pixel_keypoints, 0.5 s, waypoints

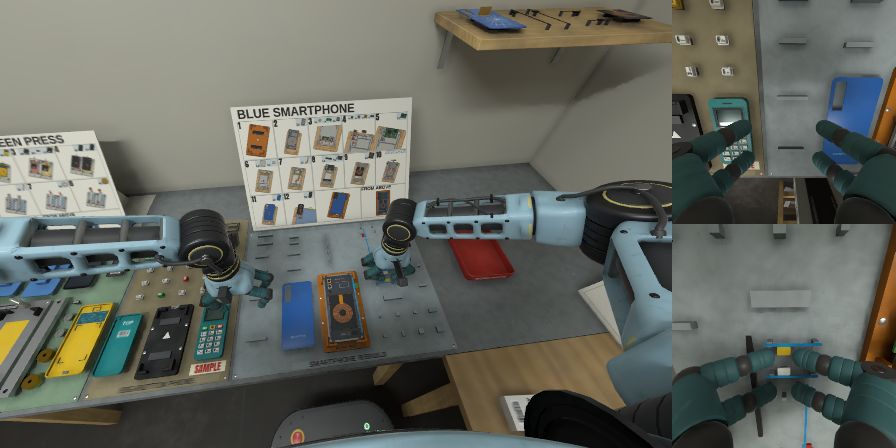R 131 134 671, 0 64 77, -99 9 -8, 14, tips 18 -15 110, 19 15 110, -19 14 109, -19 -15 109. L -198 163 547, 0 64 77, 99 -9 7, 60, tips 19 38 120, 19 -38 120, -19 -38 120, -19 38 120. Base. Head -8 50. Camera 600, 0 -64 -77

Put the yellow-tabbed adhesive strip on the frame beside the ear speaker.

R556536500551573499544575501t500509499i500491499m500492500r500508500 L390570500425607501391613502t500500500i500500500m500500500r500500500 B500500500
